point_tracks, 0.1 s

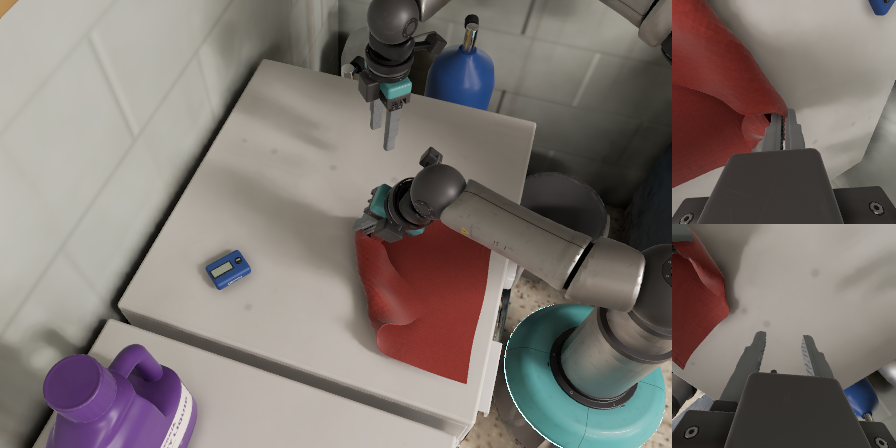R 78 -152 966, 1 55 84, -40 -77 50, 40. L 43 4 924, -37 19 91, -86 -45 -25, 2. Camera 1684, -1 -54 -84
0: (386.4, 77.1, 0.865)
1: (389.6, 144.2, 0.951)
2: (373.8, 119.5, 0.981)
10: (397.1, 209.6, 0.815)
11: (356.2, 222.4, 0.922)
12: (367.8, 228.6, 0.927)

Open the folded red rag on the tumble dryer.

0: (386.4, 77.2, 0.865)
1: (389.7, 144.3, 0.951)
2: (373.8, 119.5, 0.981)
10: (397.3, 209.7, 0.815)
11: (356.8, 222.7, 0.922)
12: (367.5, 228.3, 0.927)
